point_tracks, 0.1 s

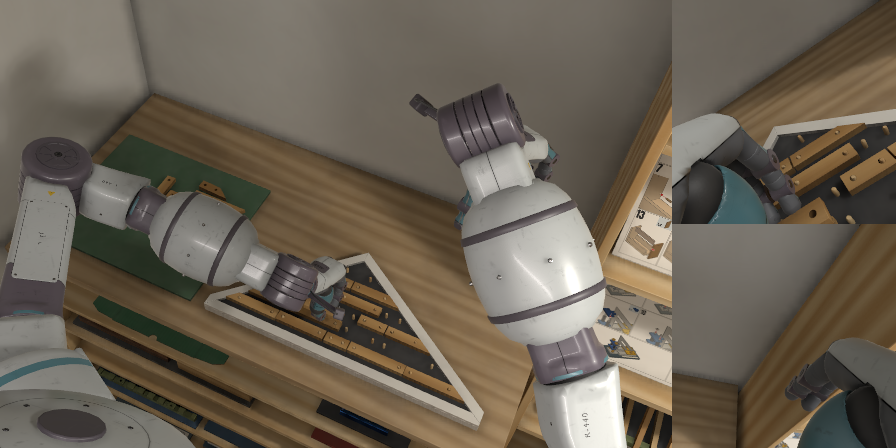R 238 -42 1104, -3 63 78, 78 -47 41, 119, tips 21 -14 152, 30 130 154, 6 130 155. L -23 169 1549, -4 63 77, -42 69 -59, 19, tips 21 -38 153, 34 -77 155, 9 -77 155. Base. Camera 1391, 3 -63 -78
0: (515.0, 136.3, 1.011)
1: (463.5, 216.8, 1.075)
2: (528.8, 173.9, 1.133)
3: (0.021, -0.014, 0.152)
4: (0.030, 0.130, 0.154)
5: (0.006, 0.130, 0.155)
10: (325.7, 270.8, 1.456)
11: (319.8, 311.9, 1.537)
12: (328.0, 297.5, 1.560)
13: (0.021, -0.038, 0.153)
14: (0.034, -0.077, 0.155)
15: (0.009, -0.077, 0.155)
base: (0.000, 0.000, 0.000)

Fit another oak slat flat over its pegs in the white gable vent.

0: (514.9, 136.6, 1.011)
1: (463.3, 217.0, 1.076)
2: (528.6, 174.3, 1.133)
10: (348.8, 279.7, 1.448)
11: (342.2, 319.9, 1.531)
12: (349.5, 306.6, 1.551)
13: (0.021, -0.040, 0.152)
14: (0.034, -0.076, 0.154)
15: (0.009, -0.076, 0.154)
